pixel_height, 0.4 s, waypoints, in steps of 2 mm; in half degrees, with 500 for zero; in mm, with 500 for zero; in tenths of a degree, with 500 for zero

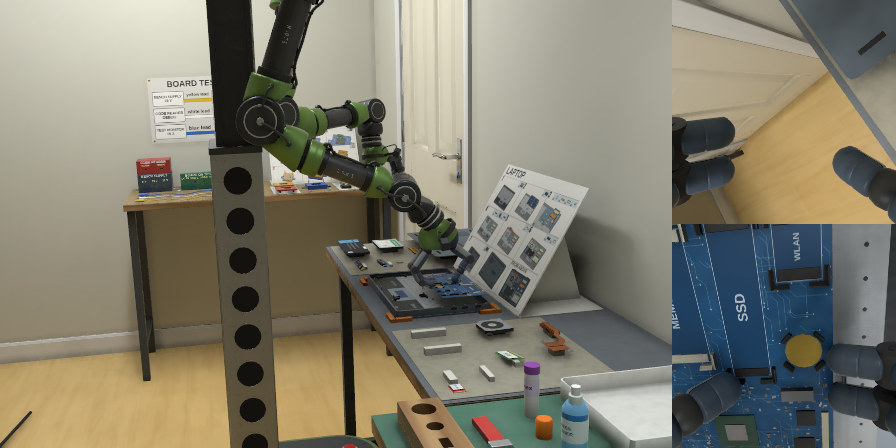R 221 490 1627, 7 100 1, -99 7 -15, 44, tips 0 -31 129, 12 30 130, -12 30 130. L 159 353 2225, 45 82 35, -46 55 -69, 51, tips 0 35 131, 12 -33 132, -12 -33 132. Base. Camera 1327, -1 20 98, 100 4 0

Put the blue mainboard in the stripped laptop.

R439293408500498499485t500503499i500497499m500497499 L393184487500500500499t500499501i500500500m500500500
